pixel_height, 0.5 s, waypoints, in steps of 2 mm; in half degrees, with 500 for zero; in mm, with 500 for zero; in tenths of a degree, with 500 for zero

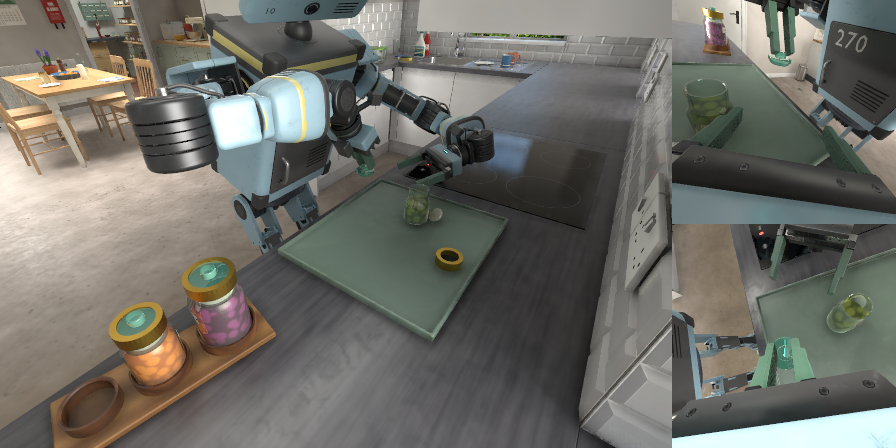R 67 329 737, 37 84 41, 72 2 -69, 20. L 196 392 796, -93 27 -24, -25 0 97, 110. Base. Camera 1381, -1 57 82, 100 2 0

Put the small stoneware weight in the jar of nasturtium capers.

R409174526500520500494 L410173494 B500500500
